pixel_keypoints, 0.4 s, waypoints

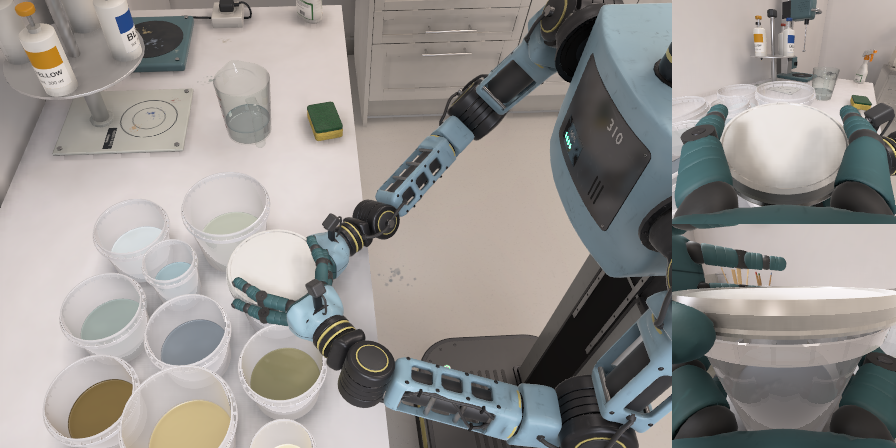R -92 104 940, -75 51 -41, -66 -59 47, 112, tips 19 -69 127, 19 71 127, -19 67 129, -19 -66 129. L -89 73 871, -59 -59 56, 81 -46 36, 112, tips 19 67 131, 19 -67 131, -19 -79 124, -19 82 123. Camera 874, 0 -62 -78

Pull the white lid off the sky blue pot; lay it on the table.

R499539505470632508425560505t500541505i500431499m500423490r500575490 L485638490475529490405591489t500500500i500500500m500559512r500439513
